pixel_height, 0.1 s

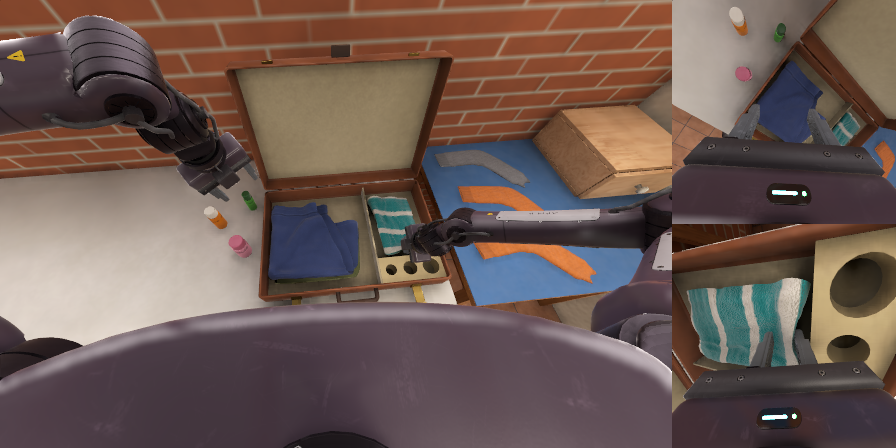R 241 706 307, -4 94 34, 12 34 -93, 30. L -221 400 322, 0 96 27, 75 -17 64, 69. Base. Camera 757, 0 88 48, 100 0 0

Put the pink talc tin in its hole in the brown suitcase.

R407244071497499500507 L237184357 B500500500
